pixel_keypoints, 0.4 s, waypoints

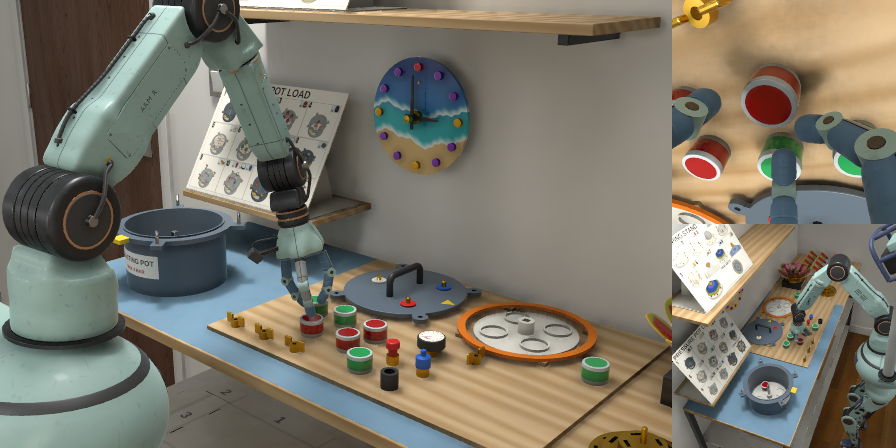R -45 141 1548, 21 95 21, 4 -22 97, 43, tips 0 -54 147, 15 8 146, -15 9 147. Base. Camera 658, 0 -96 -29

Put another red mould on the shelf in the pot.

R461545508474644506476626509t500499500i500500500m500500500 B500500500
